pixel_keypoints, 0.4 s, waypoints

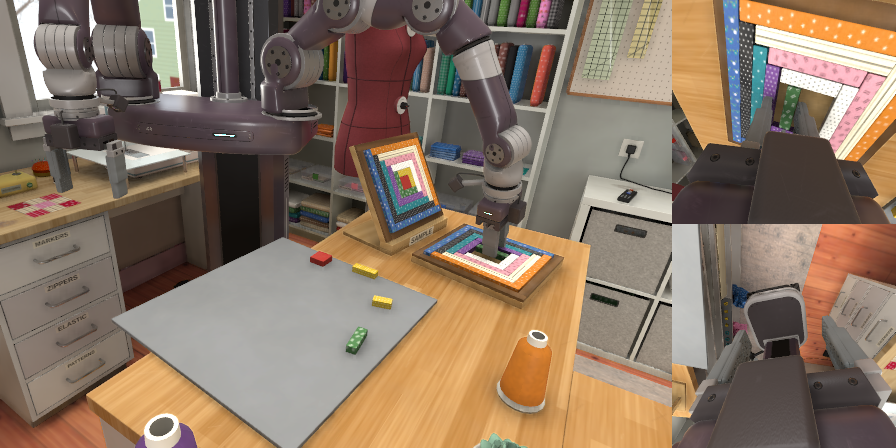R -425 -65 743, -5 91 41, -99 -10 11, 94. L 329 44 887, 12 81 57, -67 49 -56, 31. Base. Camera 1130, 5 -91 -41

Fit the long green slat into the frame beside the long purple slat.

R243339500 L665455510654537510665519509 B500500500
